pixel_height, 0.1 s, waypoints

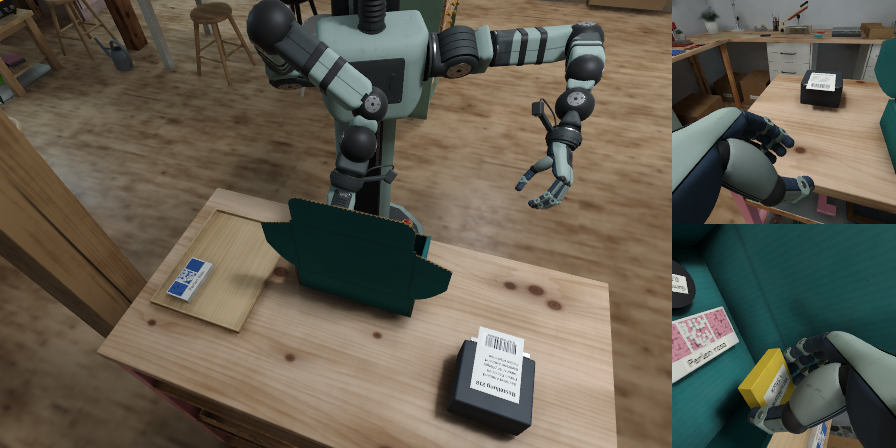R -40 671 507, -26 96 6, -21 1 -98, 50, tips 13 8 105, 18 71 105, 3 71 105, -10 67 102. L 361 629 568, -68 70 -22, -31 0 95, 34, tips 12 -16 105, 18 -62 105, 4 -63 105, -10 -63 102. Base. Camera 773, -4 78 63, 100 5 0

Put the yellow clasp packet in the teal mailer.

R334247066499498500485t501522497i500487499m500492499r500499500 L527194144500500500499t500500500i500500500m500500500r500500500 B500499500
